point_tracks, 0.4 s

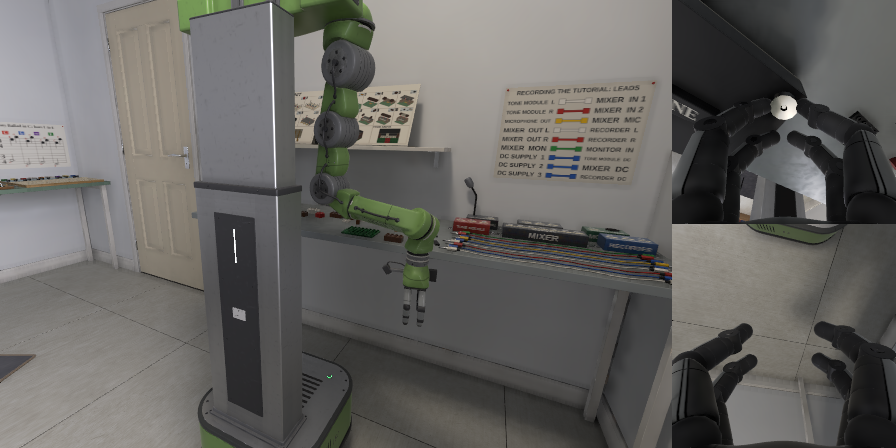R 213 249 867, -2 97 24, 23 -23 94, 60, tips 18 -38 147, 18 38 147, -18 38 147, -18 -38 147. L -354 -148 1551, -1 99 17, 99 -2 16, 21, tips 19 18 146, 18 -19 147, -18 -11 144, -18 11 145. Base. Camera 1107, 2 -97 -24
0: (415.2, 272.1, 0.838)
1: (411.5, 319.7, 0.829)
2: (411.6, 305.2, 0.905)
3: (0.018, -0.038, 0.147)
4: (0.018, 0.038, 0.147)
5: (-0.018, 0.038, 0.147)
6: (-0.018, -0.038, 0.147)
10: (263.3, 168.8, 1.530)
11: (268.3, 193.2, 1.554)
12: (259.8, 193.3, 1.547)
13: (0.019, 0.018, 0.146)
14: (0.018, -0.019, 0.147)
15: (-0.018, -0.011, 0.144)
16: (-0.018, 0.011, 0.145)
base: (0.000, 0.000, 0.000)

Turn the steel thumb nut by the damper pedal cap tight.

0: (415.2, 272.1, 0.838)
1: (411.6, 319.7, 0.829)
2: (411.6, 305.2, 0.905)
3: (0.018, -0.039, 0.147)
10: (262.3, 168.8, 1.530)
11: (266.1, 193.4, 1.544)
12: (258.5, 192.9, 1.557)
13: (0.019, 0.019, 0.146)
14: (0.018, -0.020, 0.147)
15: (-0.018, -0.011, 0.143)
16: (-0.018, 0.011, 0.143)
